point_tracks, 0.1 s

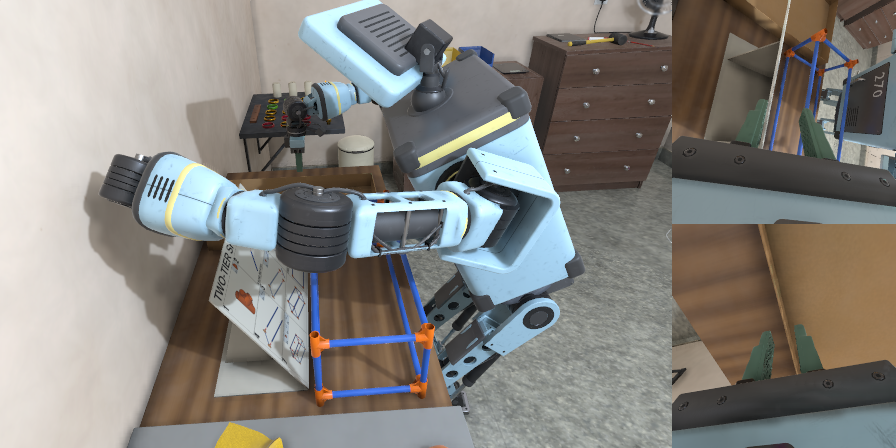R -129 -206 1537, 3 83 55, 4 55 -83, 26. L -235 -11 848, 39 25 89, 85 -46 -25, 40. Base. Camera 770, -3 -83 -55
0: (296.2, 133.0, 1.471)
1: (298.9, 162.2, 1.556)
2: (298.5, 168.0, 1.518)
10: (170.8, 199.2, 0.742)
11: (227.3, 210.5, 0.841)
12: (203.3, 224.5, 0.856)
base: (0.000, 0.000, 0.000)

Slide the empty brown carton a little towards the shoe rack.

0: (297.0, 132.7, 1.471)
1: (299.5, 161.9, 1.557)
2: (299.2, 167.6, 1.518)
10: (172.6, 197.7, 0.742)
11: (228.9, 209.4, 0.841)
12: (204.8, 223.3, 0.856)
base: (-0.029, -0.007, 0.000)
